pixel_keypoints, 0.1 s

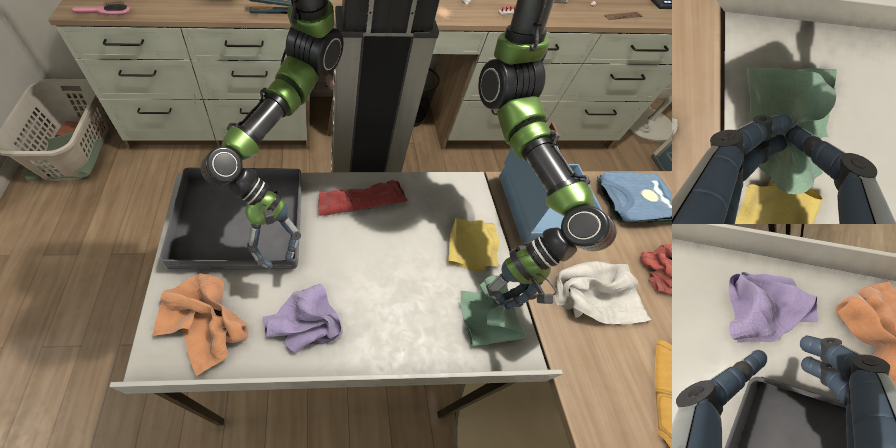R -132 77 866, 17 95 27, -93 25 -27, 32, tips 0 -25 145, 12 24 146, -12 24 147. L 374 166 838, -3 70 72, -100 1 -5, 0, tips 0 12 144, 12 -2 145, -12 -3 146. Base. Camera 868, 3 -55 -83

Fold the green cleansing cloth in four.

R430473500453543501429555499t500500500i500501500m500501500 L678570511653617513662617513t500488496i500509496m500510495 B500500500
